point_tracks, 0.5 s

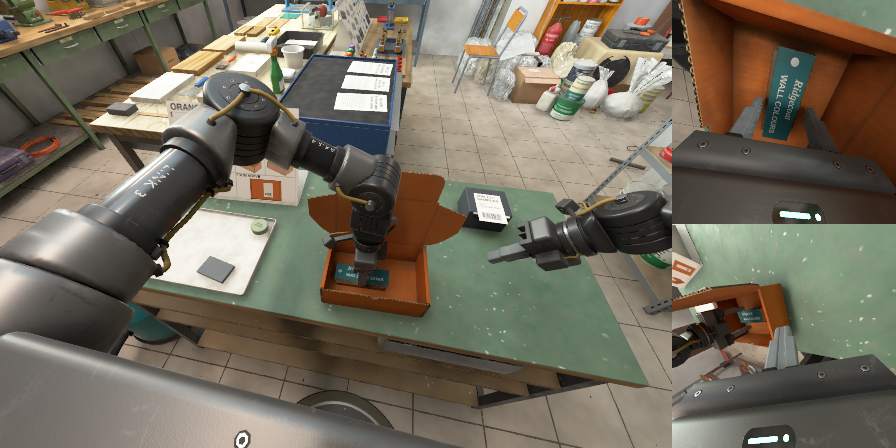R 336 70 542, -53 35 77, 81 47 35, 0. L 69 116 658, 0 64 77, 15 -76 63, 58. Base. Head 12 50. Camera 629, 0 -64 -77
0: (563.4, 239.2, 0.449)
1: (491.2, 254.0, 0.539)
2: (496.8, 258.0, 0.546)
10: (366.5, 240.9, 0.565)
11: (363.3, 255.6, 0.682)
12: (360.7, 282.2, 0.633)
base: (0.000, 0.000, 0.000)
head: (0.209, 0.874)

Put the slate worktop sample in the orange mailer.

0: (563.7, 239.4, 0.449)
1: (491.3, 254.2, 0.538)
2: (496.9, 258.2, 0.545)
10: (325.5, 212.0, 0.514)
11: (330.5, 230.2, 0.637)
12: (323.2, 264.5, 0.574)
